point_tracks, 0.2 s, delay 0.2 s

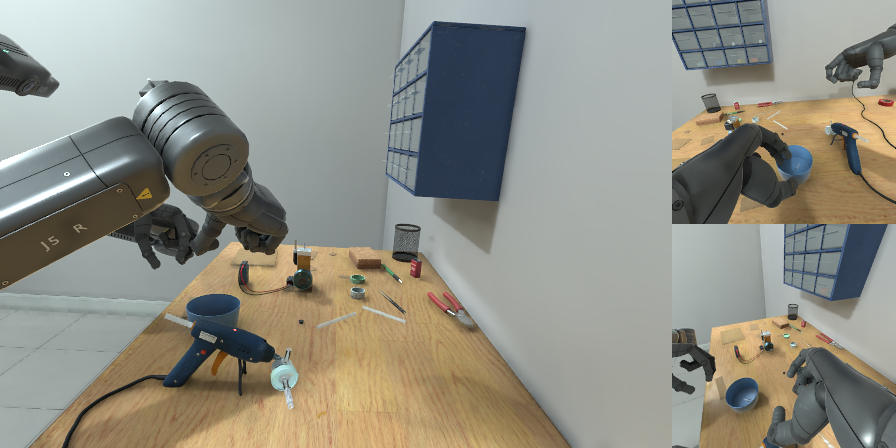R -141 28 502, -44 66 61, 68 -20 71, 28, tips 16 17 107, 16 77 108, 6 43 74, -10 40 66, -21 39 59. L -298 61 661, 29 91 -29, -94 22 -25, 26, tips 15 -26 124, 23 -67 125, 7 -67 125, -10 -40 66, -22 -39 59. Camera 348, 6 -97 -23
0: (258.3, 178.5, 0.429)
1: (214.4, 248.4, 0.485)
2: (245.3, 239.8, 0.519)
3: (0.016, 0.017, 0.107)
4: (0.016, 0.077, 0.108)
5: (0.006, 0.043, 0.074)
6: (-0.010, 0.040, 0.066)
7: (-0.021, 0.039, 0.059)
10: (157.3, 197.1, 0.696)
11: (153.3, 260.5, 0.655)
12: (180.8, 254.3, 0.666)
13: (0.015, -0.026, 0.124)
14: (0.023, -0.067, 0.125)
15: (0.007, -0.067, 0.125)
16: (-0.010, -0.040, 0.066)
17: (-0.022, -0.039, 0.059)

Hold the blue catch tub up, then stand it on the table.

0: (258.5, 178.6, 0.429)
1: (214.7, 248.5, 0.485)
2: (245.4, 240.0, 0.519)
3: (0.016, 0.018, 0.107)
4: (0.016, 0.076, 0.107)
5: (0.007, 0.043, 0.074)
10: (148.6, 182.4, 0.700)
11: (143.9, 244.5, 0.659)
12: (171.4, 238.7, 0.670)
16: (-0.010, -0.041, 0.065)
17: (-0.022, -0.039, 0.060)
